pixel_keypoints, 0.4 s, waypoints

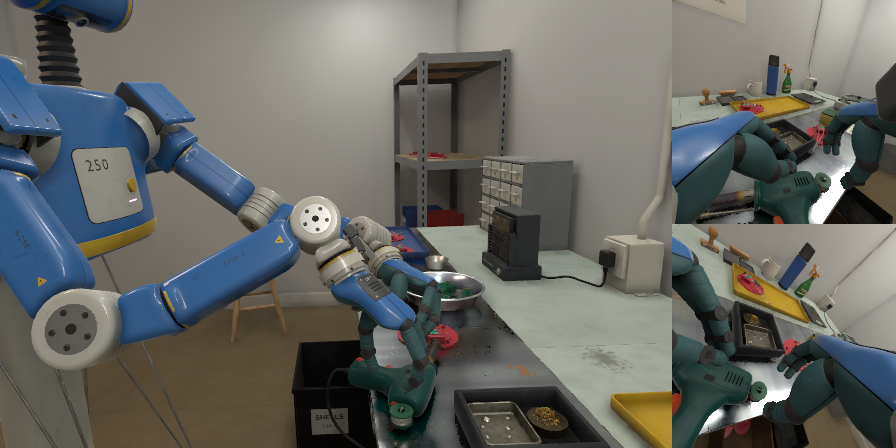R 76 198 577, 9 98 19, 73 7 -68, 47, tips 14 16 124, 24 78 125, 6 78 125. L 116 167 657, -19 78 -59, -93 4 36, 0, tips 15 -41 124, 21 -51 125, 4 -49 125. Base. Camera 582, -4 -98 -20

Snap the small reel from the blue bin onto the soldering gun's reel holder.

R486550484498660502528677496t500500500i500500500m500500500 L547516499531609499543609499t501496499i500503499m500500499 B500500500
